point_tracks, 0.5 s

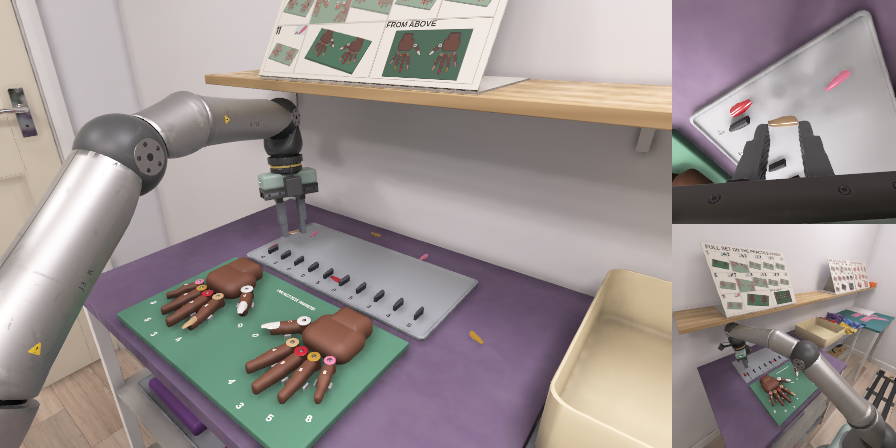R -88 10 859, 9 96 28, 92 -19 35, 27. Base. Camera 414, -2 -91 -42
0: (285.7, 170.6, 0.826)
1: (281.8, 229.9, 0.851)
2: (303.3, 225.7, 0.867)
base: (0.000, 0.000, 0.000)

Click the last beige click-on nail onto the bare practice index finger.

0: (274.9, 178.8, 0.733)
1: (268.1, 243.9, 0.763)
2: (292.4, 241.7, 0.769)
